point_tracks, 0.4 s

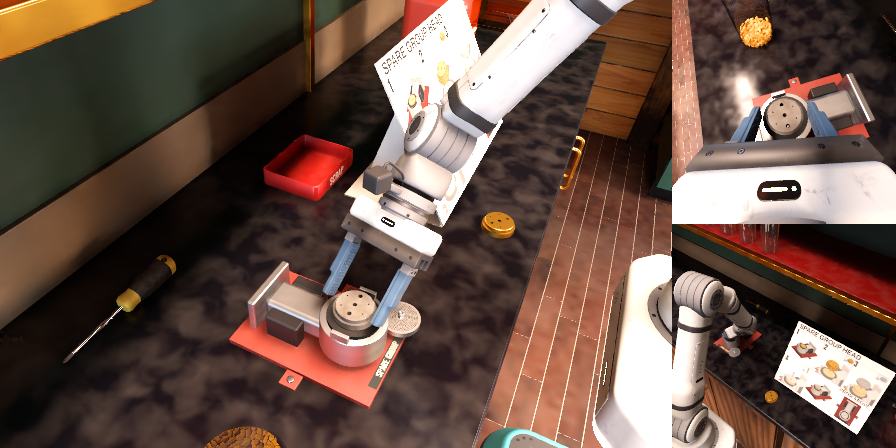R 25 96 646, -46 89 8, -76 -44 48, 66. Base. Camera 1506, 2 -76 -65
0: (399.4, 214.4, 0.636)
1: (382.5, 317.6, 0.625)
2: (328.7, 282.7, 0.666)
base: (0.000, 0.000, 0.000)

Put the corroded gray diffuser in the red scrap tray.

0: (398.7, 217.1, 0.640)
1: (382.6, 319.9, 0.629)
2: (328.6, 285.4, 0.670)
